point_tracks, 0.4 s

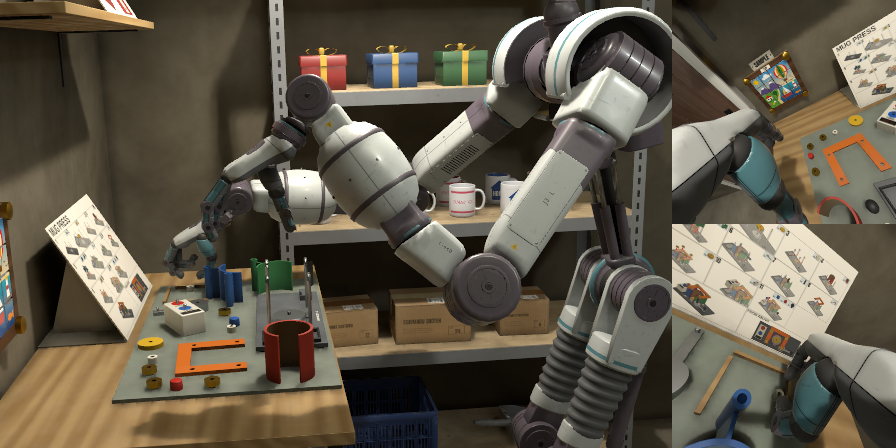R -379 142 2101, -3 97 22, -99 -5 10, 16, tips 24 32 133, 26 84 136, 8 54 93. L -154 5 1460, 3 98 21, 96 -9 26, 119, tips 21 14 152, 30 -130 154, 6 -130 154. Base. Camera 623, -3 -98 -22
0: (189.3, 232.6, 2.074)
1: (196.6, 277.8, 2.099)
2: (183.0, 276.9, 2.103)
3: (0.024, 0.032, 0.133)
4: (0.026, 0.084, 0.136)
5: (0.008, 0.054, 0.093)
10: (246.4, 160.0, 1.435)
11: (287.4, 222.5, 1.479)
12: (211.6, 229.2, 1.442)
13: (0.021, 0.014, 0.152)
14: (0.030, -0.130, 0.154)
15: (0.006, -0.130, 0.154)
base: (0.000, 0.000, 0.000)

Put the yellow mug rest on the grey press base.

0: (189.0, 229.8, 2.073)
1: (196.5, 275.0, 2.098)
2: (182.9, 274.2, 2.101)
3: (0.024, 0.032, 0.134)
4: (0.025, 0.083, 0.135)
10: (246.4, 160.1, 1.436)
11: (287.4, 222.7, 1.479)
12: (211.6, 229.3, 1.442)
